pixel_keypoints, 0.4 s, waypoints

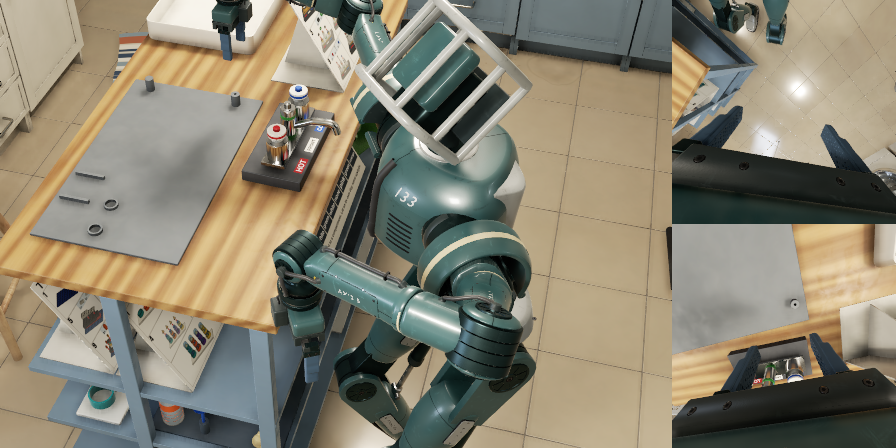R -232 -407 2199, 0 71 71, 30 -67 68, 70. L -53 193 1537, 0 70 71, 25 69 -68, 110. Base. Camera 1485, 0 -70 -71

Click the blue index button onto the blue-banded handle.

R384162503381246503395214503 L464606500 B500500500
